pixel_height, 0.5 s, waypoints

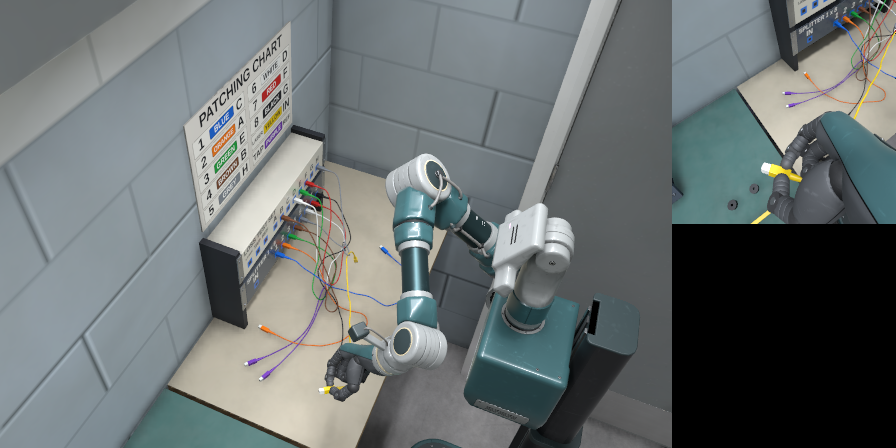R 27 1032 561, -51 74 -44, -27 35 90, 0, tips 19 36 106, 19 56 109, 6 45 63, -10 43 56, -22 42 51. Base. Camera 1345, 3 72 69, 100 -4 0

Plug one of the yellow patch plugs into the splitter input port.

R320316485477480517501t502507497i502493496m500500500r500500500l501499501 B500500500
